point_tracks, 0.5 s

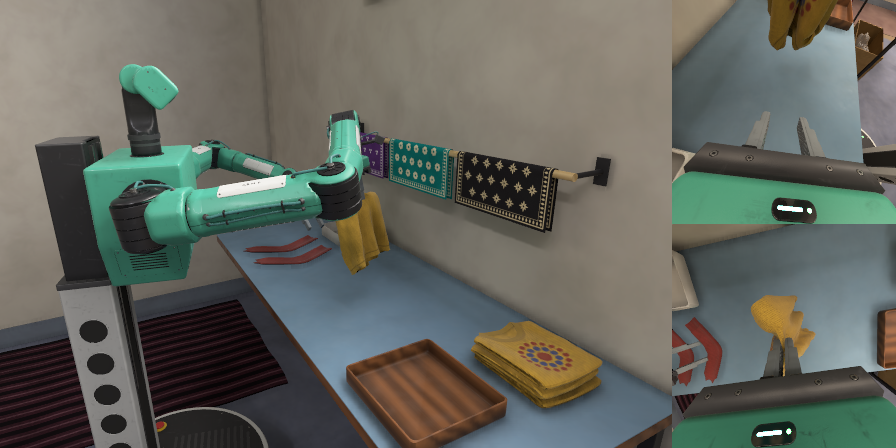R 68 -82 1288, 21 89 40, 46 27 -85, 4. L -74 3 1554, 44 80 -41, -83 19 -52, 41. Base. Camera 637, -3 -95 -31
0: (350.3, 155.1, 1.240)
1: (356.5, 193.7, 1.298)
2: (360.7, 195.5, 1.278)
10: (300.0, 197.4, 1.604)
11: (306.3, 225.6, 1.539)
12: (321.3, 222.4, 1.570)
base: (0.000, 0.000, 0.000)

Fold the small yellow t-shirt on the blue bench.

0: (356.5, 158.4, 1.214)
1: (358.0, 194.0, 1.291)
2: (361.7, 197.1, 1.275)
10: (300.1, 197.4, 1.604)
11: (306.3, 225.6, 1.538)
12: (321.3, 222.4, 1.570)
